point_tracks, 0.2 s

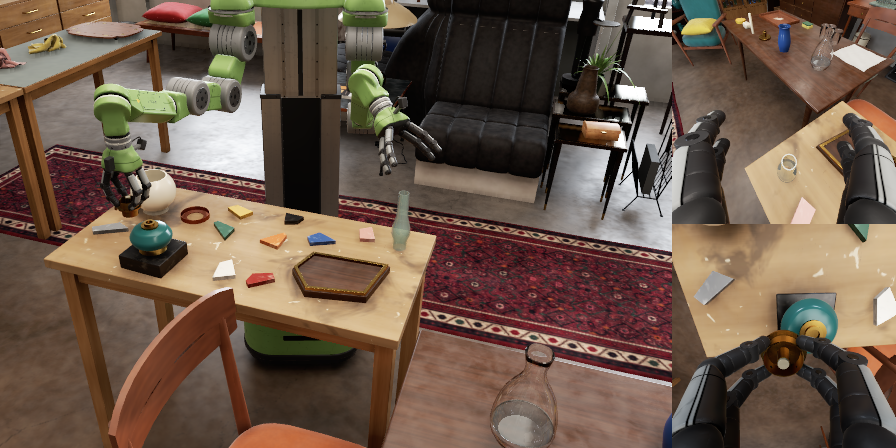R -521 -59 1560, -2 86 51, 93 20 -30, 27, tips 19 -22 146, 18 21 146, -18 21 146, -18 -22 146. L 196 -166 1588, 46 84 -27, -82 29 -50, 126, tips 18 74 147, 18 -74 147, -18 -74 147, -18 74 147. Base. Camera 1713, 2 -86 -51
0: (120.0, 155.6, 1.500)
1: (119.6, 197.7, 1.568)
2: (135.3, 201.3, 1.553)
3: (0.019, -0.022, 0.146)
4: (0.018, 0.021, 0.146)
5: (-0.018, 0.021, 0.146)
6: (-0.018, -0.022, 0.146)
10: (388.8, 120.6, 1.621)
11: (389.6, 165.0, 1.552)
12: (432.7, 151.6, 1.625)
13: (0.018, 0.074, 0.147)
14: (0.018, -0.074, 0.147)
15: (-0.018, -0.074, 0.147)
16: (-0.018, 0.074, 0.147)
base: (0.000, 0.000, 0.000)

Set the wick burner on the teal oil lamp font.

0: (123.8, 155.3, 1.496)
1: (125.6, 198.1, 1.561)
2: (136.8, 200.3, 1.553)
3: (0.018, -0.012, 0.143)
4: (0.018, 0.006, 0.141)
5: (-0.018, 0.006, 0.141)
6: (-0.018, -0.005, 0.140)
10: (388.8, 120.6, 1.621)
11: (389.7, 165.0, 1.552)
12: (432.8, 151.5, 1.625)
